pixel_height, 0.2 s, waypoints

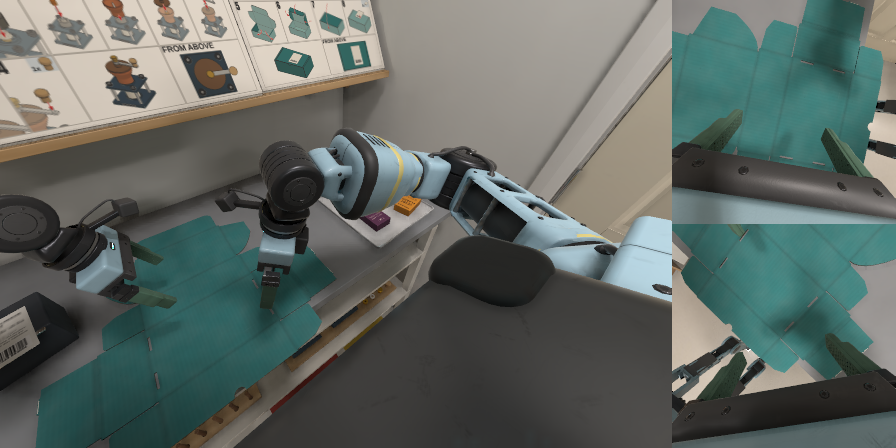R -118 369 253, -29 96 -6, -7 4 100, 110. L -337 393 255, 30 93 23, 62 0 -79, 110. Base. Head -38 44. Camera 515, 0 70 72, 100 0 0

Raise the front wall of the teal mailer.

R251290149514481502500 L159278123 B500500500
